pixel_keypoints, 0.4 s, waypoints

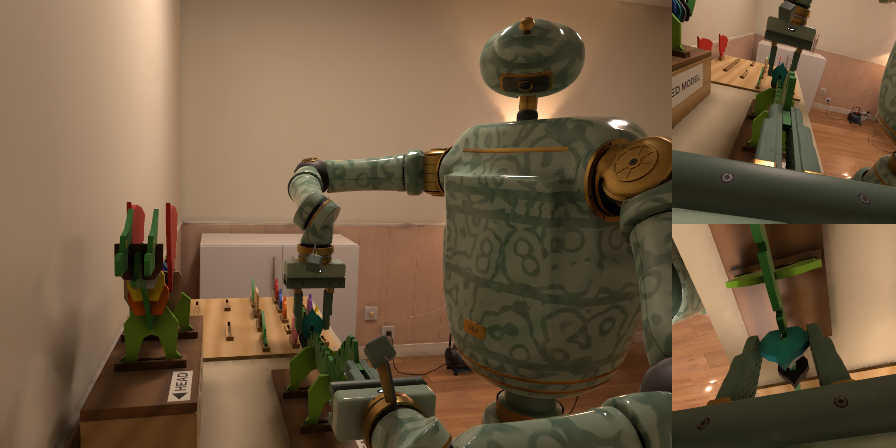R -46 190 949, -5 99 11, -97 -2 -25, 43. L 28 192 645, -23 -14 96, 97 1 24, 6. Base. Camera 428, 4 -99 -12

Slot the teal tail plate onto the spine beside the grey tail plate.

R477564502488655501461656504 L551789499528717498513719500 B500500500
